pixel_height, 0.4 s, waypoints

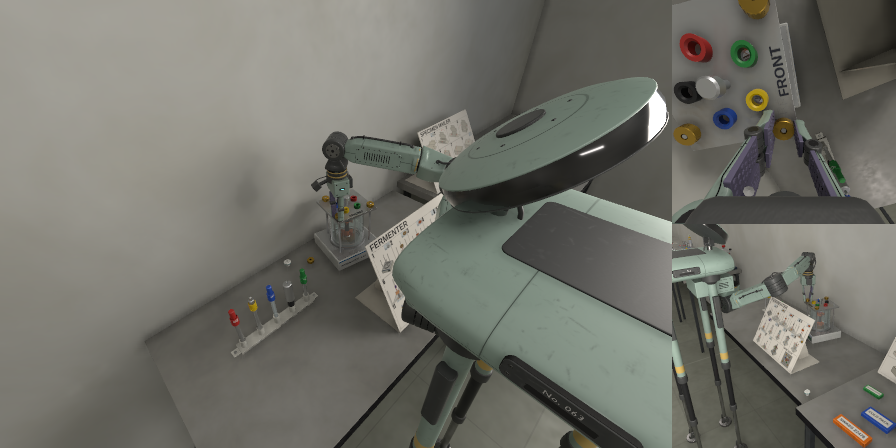R -17 631 871, 0 100 0, 32 0 -95, 24. Base. Camera 862, -3 61 79, 100 4 0

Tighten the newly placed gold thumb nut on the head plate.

R338212232500465500515 B500500500
